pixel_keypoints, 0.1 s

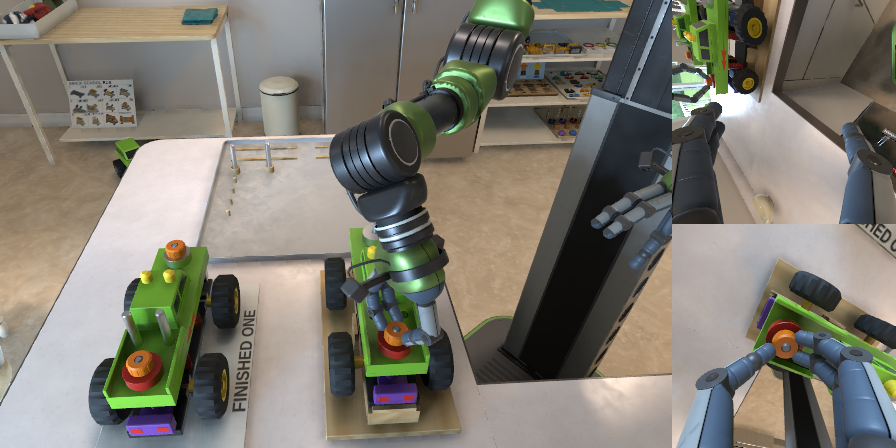R 81 132 606, -1 76 65, -59 -53 61, 18, tips 0 -17 143, 12 20 146, -12 16 145. L 428 29 707, -65 71 28, 68 39 62, 126, tips 0 75 145, 12 -74 147, -12 -74 147. Base. Camera 1567, 0 -78 -63

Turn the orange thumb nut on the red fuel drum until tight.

R573553500568662506556644492t500526486i500475489m500478490 L852440500 B500500500
